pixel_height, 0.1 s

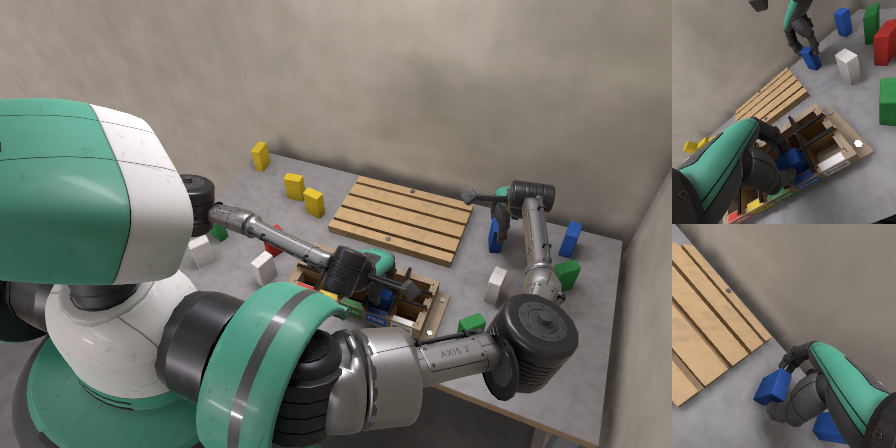R 289 815 720, 0 100 0, 15 0 99, 52, tips 15 13 124, 24 80 125, 7 80 125, -10 40 66, -22 39 59. L 20 801 553, 0 100 1, -41 1 -91, 20, tips 15 -29 124, 23 -64 125, 6 -65 125, -10 -43 56, -22 -42 51. Base. Camera 882, -6 73 68, 100 8 0

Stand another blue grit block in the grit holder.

R499226066500500500495t500505500i500495500m500495500r500500500l500500500 L379292079500500500485t500494498i500503499m500503499r500500500l501500501 B500500500
